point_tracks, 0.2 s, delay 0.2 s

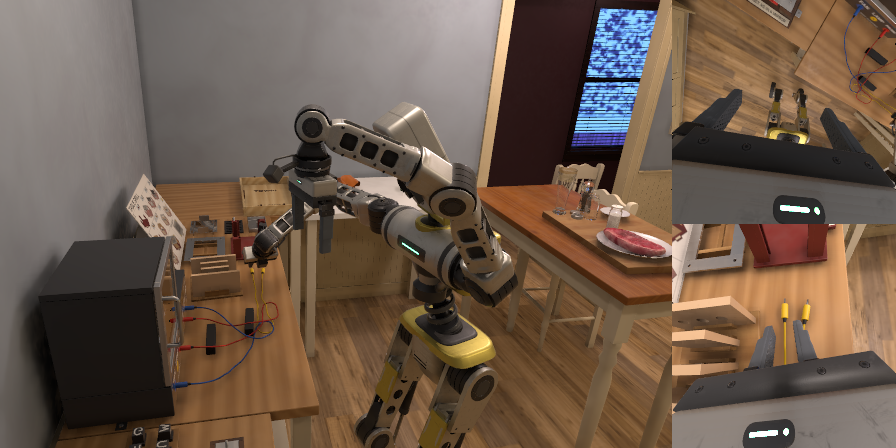R -286 139 1748, -30 41 86, 92 -12 38, 26. L -47 20 932, -3 93 37, -46 -34 82, 110. Base. Camera 858, 3 -93 -37
0: (260.4, 250.0, 1.645)
1: (248.1, 263.2, 1.740)
2: (260.8, 261.2, 1.757)
10: (311.0, 172.2, 0.887)
11: (296.4, 221.6, 0.985)
12: (325.3, 246.4, 0.879)
base: (0.000, 0.000, 0.000)

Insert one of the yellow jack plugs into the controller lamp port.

0: (258.5, 250.7, 1.659)
1: (246.9, 263.6, 1.754)
2: (259.6, 261.7, 1.771)
10: (311.0, 172.2, 0.887)
11: (296.4, 221.7, 0.985)
12: (325.4, 246.5, 0.878)
